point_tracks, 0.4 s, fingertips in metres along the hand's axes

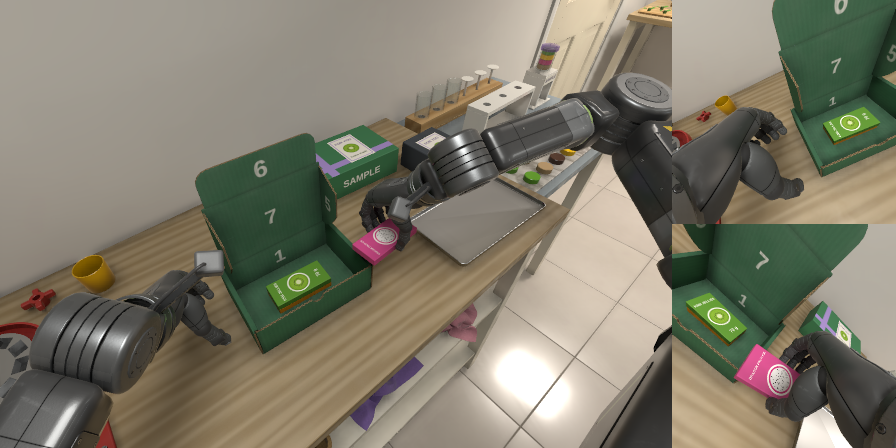R 89 18 643, 4 72 70, -69 -49 54, 50, tips 15 12 124, 21 77 125, 4 77 125, -13 77 122, -27 74 109. L -179 133 513, 33 53 78, 56 56 -61, 69, tips 15 -5 124, 21 -89 125, 4 -89 125, -12 -89 121, -27 -87 110. Base. Camera 585, -4 -71 -70
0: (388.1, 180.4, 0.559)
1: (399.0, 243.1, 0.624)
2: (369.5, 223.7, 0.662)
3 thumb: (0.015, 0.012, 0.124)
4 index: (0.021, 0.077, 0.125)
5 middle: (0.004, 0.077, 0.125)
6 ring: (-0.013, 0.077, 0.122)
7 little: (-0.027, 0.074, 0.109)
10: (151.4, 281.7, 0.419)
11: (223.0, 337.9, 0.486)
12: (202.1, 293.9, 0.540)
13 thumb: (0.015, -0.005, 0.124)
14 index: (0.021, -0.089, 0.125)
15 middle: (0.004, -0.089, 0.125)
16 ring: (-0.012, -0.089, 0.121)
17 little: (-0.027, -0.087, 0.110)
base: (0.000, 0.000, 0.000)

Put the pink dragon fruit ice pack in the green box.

0: (333.5, 204.6, 0.521)
1: (346.6, 267.0, 0.589)
2: (327.3, 247.4, 0.621)
3 thumb: (0.015, 0.027, 0.123)
4 index: (0.021, 0.069, 0.124)
5 middle: (0.004, 0.072, 0.125)
6 ring: (-0.012, 0.074, 0.121)
10: (150.9, 282.2, 0.419)
11: (222.6, 338.4, 0.486)
12: (201.7, 294.3, 0.540)
16 ring: (-0.012, -0.090, 0.121)
17 little: (-0.028, -0.090, 0.109)
